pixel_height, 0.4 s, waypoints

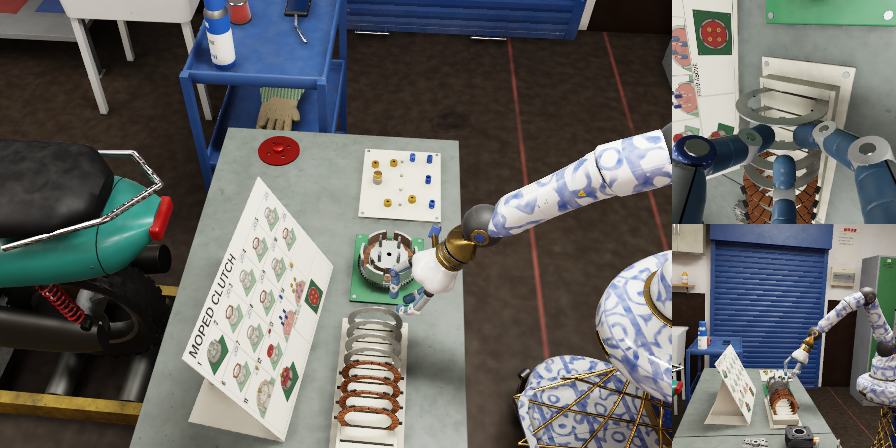R 114 1065 711, -49 87 0, 72 41 -56, 17, tips 0 -16 146, 14 8 146, -15 9 146. Base. Camera 1212, -1 76 65, 100 1 0

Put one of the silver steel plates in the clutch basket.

R389307115499501501501t500500500i500500500m500500500 B500500500
